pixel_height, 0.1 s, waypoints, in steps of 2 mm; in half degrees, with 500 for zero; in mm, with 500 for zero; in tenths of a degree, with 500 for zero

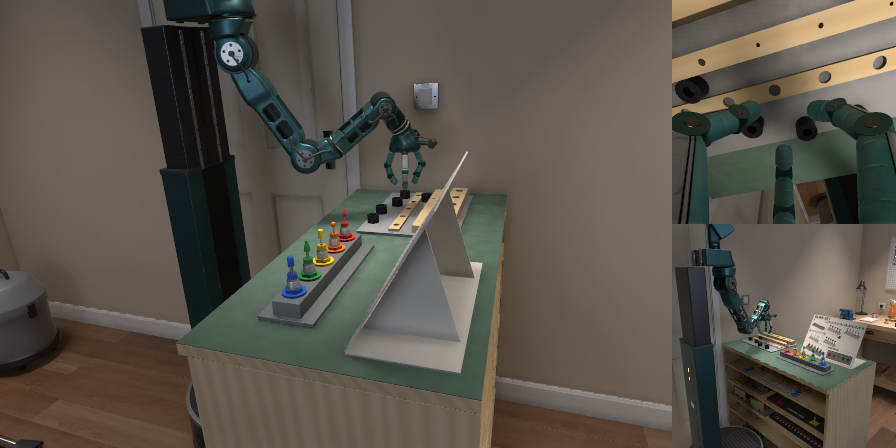R 187 363 1386, -1 100 0, -92 -1 -40, 51, tips 0 -34 153, 29 17 153, -29 17 152. Base. Camera 1332, -2 33 94, 100 7 0

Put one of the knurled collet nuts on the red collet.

R412179480500487499499t500500500i499500500m500500500 B500500500
